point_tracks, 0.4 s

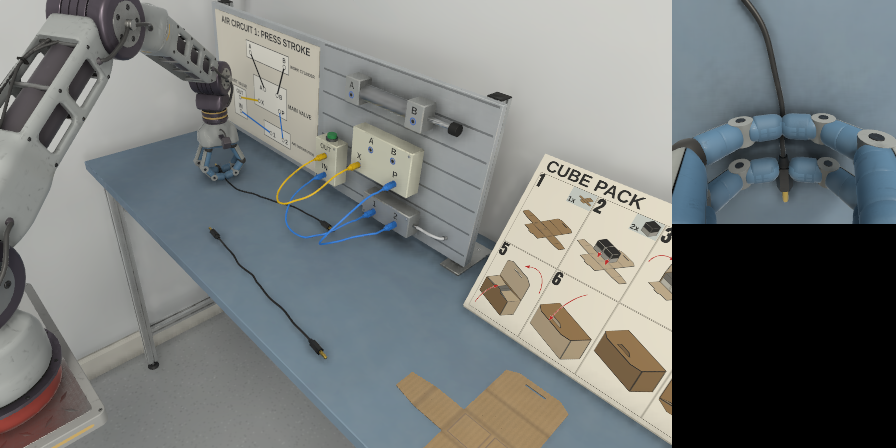R -287 -120 1272, -1 84 55, -88 25 -41, 0, tips 18 -7 131, 18 5 131, -18 11 129, -18 -12 129. Base. Camera 635, 5 -82 -57
0: (216.0, 130.8, 1.206)
1: (225.3, 174.5, 1.276)
2: (217.6, 176.2, 1.268)
3: (0.018, -0.007, 0.131)
4: (0.018, 0.005, 0.131)
5: (-0.018, 0.011, 0.129)
6: (-0.018, -0.012, 0.129)
base: (0.000, 0.000, 0.000)

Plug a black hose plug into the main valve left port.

0: (213.8, 120.4, 1.188)
1: (223.7, 165.1, 1.259)
2: (215.8, 166.8, 1.251)
3: (0.018, 0.015, 0.111)
4: (0.018, -0.027, 0.100)
5: (-0.018, -0.019, 0.105)
6: (-0.018, 0.018, 0.105)
